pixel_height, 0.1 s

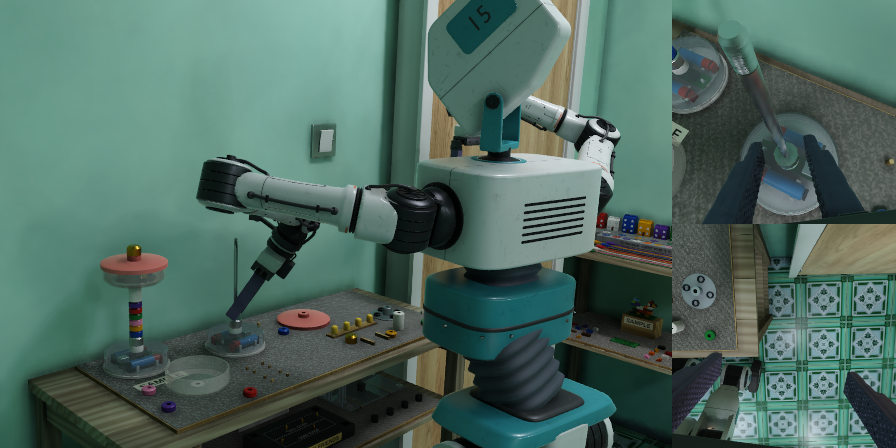R 358 305 1845, 0 100 0, 81 0 59, 128. L -195 526 1526, -54 84 8, 15 1 99, 42. Base. Camera 621, 1 21 98, 100 -3 0

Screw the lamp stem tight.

R473190317 L235316077502498504500 B500500500
